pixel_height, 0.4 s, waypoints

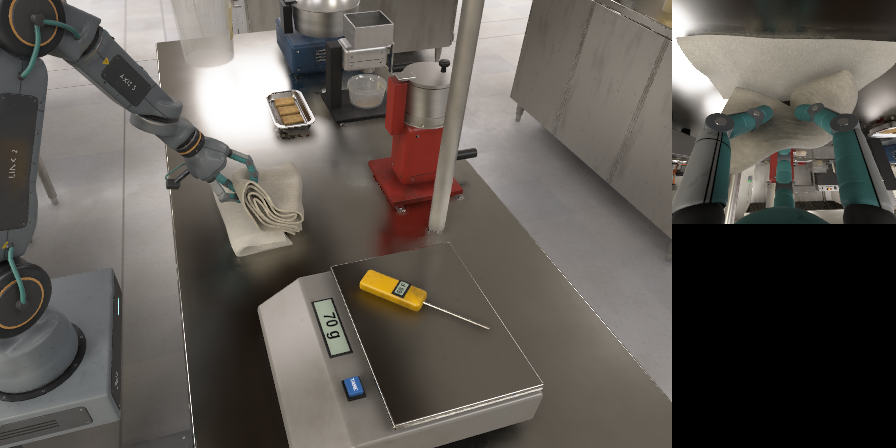R -205 701 933, 49 85 21, 5 -27 96, 36, tips 0 -24 147, 20 11 147, -27 15 147. Camera 788, 0 65 76, 100 0 0

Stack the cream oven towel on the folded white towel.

R226207045500500501485t500501500i500501500m504498499
